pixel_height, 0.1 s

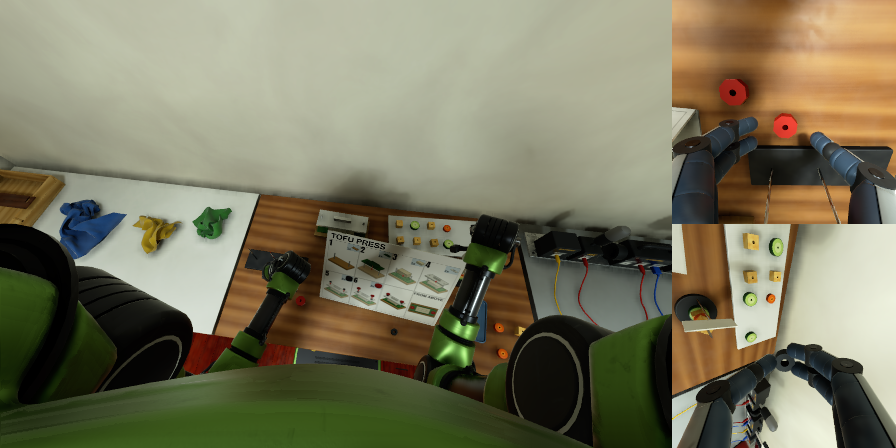R 429 689 327, 33 70 63, -18 -61 77, 12, tips 0 -16 145, 12 12 146, -12 14 146. L -189 892 242, 0 100 0, -97 0 24, 56, tips 0 37 145, 12 -36 146, -12 -36 146. Base. Camera 956, 0 88 48, 100 0 0

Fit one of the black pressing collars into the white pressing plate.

R459224253512517517488t500508497i500494498m500493497 L282282065500500500501t500500500i500500500m500500500 B500500500
